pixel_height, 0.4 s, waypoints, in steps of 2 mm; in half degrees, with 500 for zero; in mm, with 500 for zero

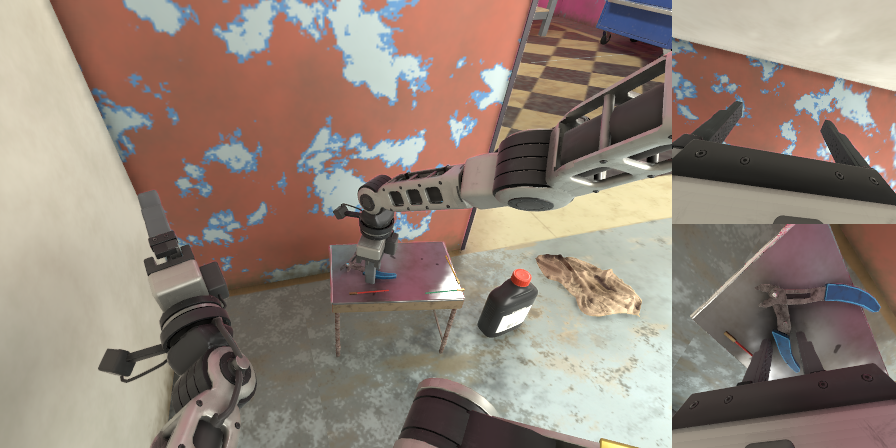R 74 607 554, 0 100 0, 35 0 94, 34. L -222 306 345, -48 -20 85, 10 -98 -18, 110. Camera 838, -1 65 76, 100 1 0

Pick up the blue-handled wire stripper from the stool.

R372271115500500500466 L164233266
